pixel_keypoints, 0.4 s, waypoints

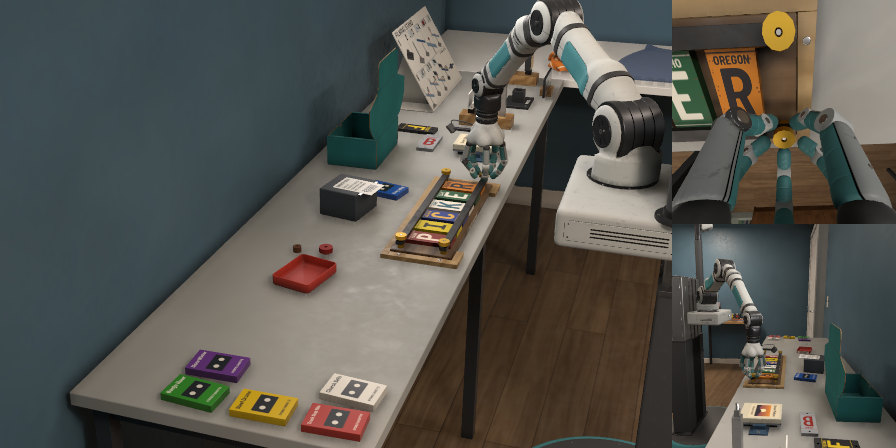R 405 -141 2744, 1 91 42, 97 -11 21, 35, tips 0 -25 146, 24 -8 146, 15 21 146, -15 20 146, -24 -8 146. Base. Camera 1078, -1 -91 -42

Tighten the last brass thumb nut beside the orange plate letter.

R648361500642427495649418505t500500500i500500500m500500500r500500499l500499500
